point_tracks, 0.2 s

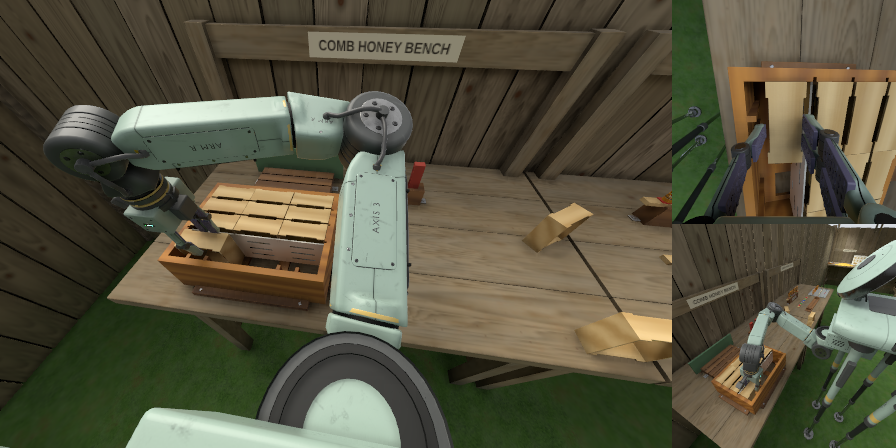R -296 30 489, 2 53 85, 14 -84 52, 45. Base. Head 8 49. Camera 519, 0 -66 -75
0: (162.4, 203.8, 0.387)
1: (192.6, 250.4, 0.472)
2: (206.1, 224.2, 0.506)
base: (0.000, 0.000, 0.000)
head: (0.142, 0.850)

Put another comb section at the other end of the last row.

0: (149.0, 182.5, 0.351)
1: (184.4, 237.1, 0.436)
2: (199.6, 209.9, 0.470)
